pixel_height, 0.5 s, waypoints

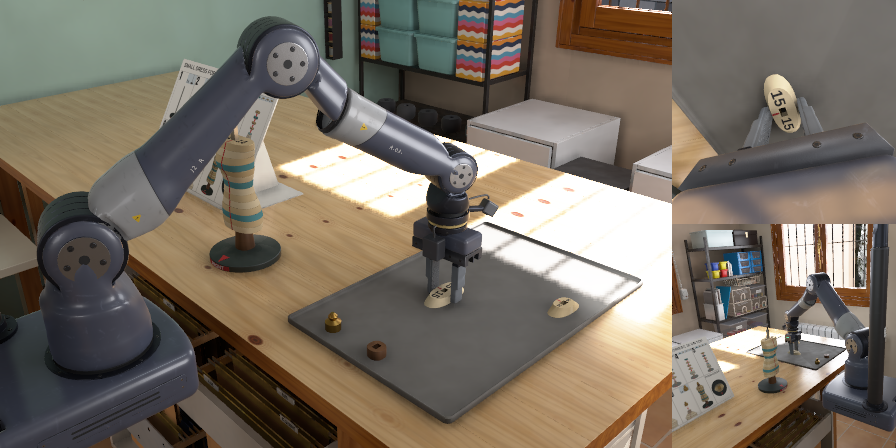R 168 629 1052, 0 100 0, 70 0 -72, 39. Base. Camera 647, -1 43 90, 100 3 0

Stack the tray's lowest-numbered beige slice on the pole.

R437264066501500499496 B500500500
